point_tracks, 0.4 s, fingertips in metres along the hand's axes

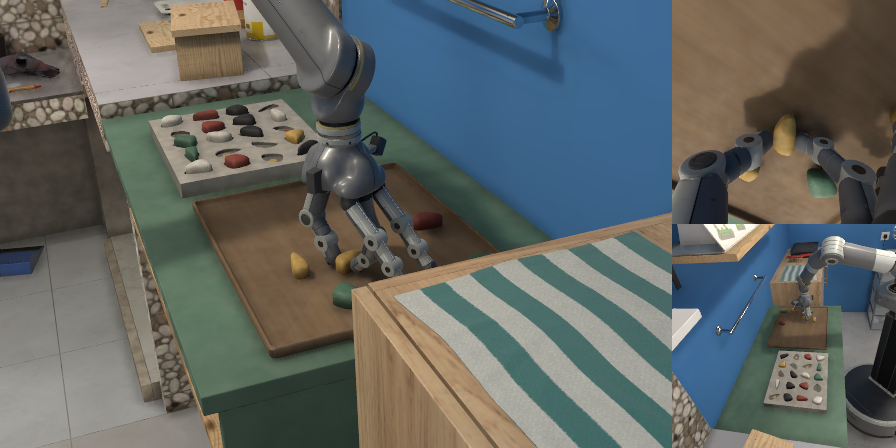R 14 44 1240, 5 89 44, 78 24 -58, 21, tips 0 -24 175, 30 120 161, 0 21 177, -30 120 161. Base. Camera 628, -5 -89 -45
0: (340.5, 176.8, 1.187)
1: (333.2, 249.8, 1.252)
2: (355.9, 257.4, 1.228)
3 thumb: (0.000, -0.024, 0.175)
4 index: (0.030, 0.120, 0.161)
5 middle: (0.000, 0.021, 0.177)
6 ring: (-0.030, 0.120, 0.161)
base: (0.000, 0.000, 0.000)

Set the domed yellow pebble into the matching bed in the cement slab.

0: (335.3, 152.4, 1.181)
1: (332.4, 228.3, 1.242)
2: (346.8, 232.9, 1.227)
3 thumb: (0.000, -0.017, 0.174)
4 index: (0.030, 0.108, 0.170)
5 middle: (0.000, 0.010, 0.174)
6 ring: (-0.030, 0.108, 0.170)
